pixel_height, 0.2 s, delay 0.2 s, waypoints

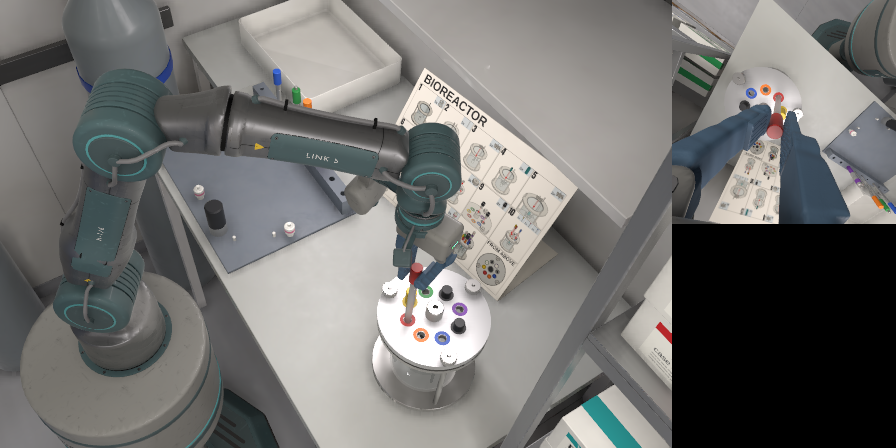R 113 877 573, -2 100 1, -77 -2 64, 18. Base. Camera 1223, 0 80 60, 100 0 0

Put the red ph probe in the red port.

R404299255499500498491 B500500500
